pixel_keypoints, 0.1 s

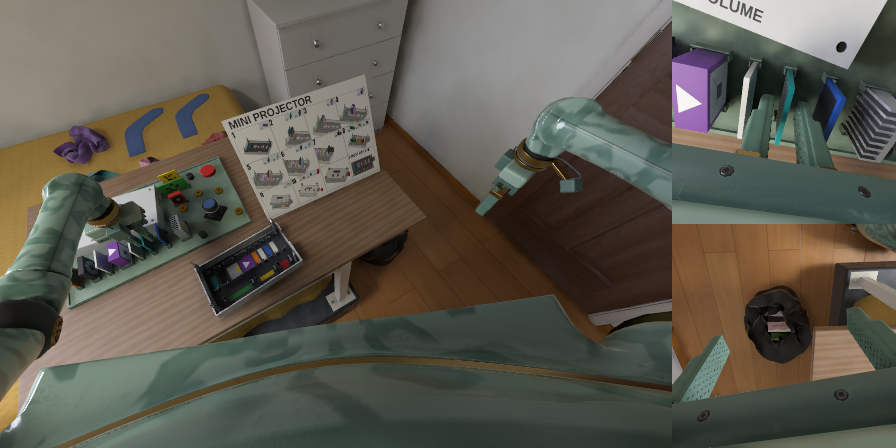R 389 -68 597, 0 50 87, -75 58 -33, 110. L -533 42 678, 0 49 87, 85 -45 26, 20. Base. Head -8 60. Camera 1465, 0 -50 -87

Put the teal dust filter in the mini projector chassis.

R691404500 L273488500312518496304523503 B500500500
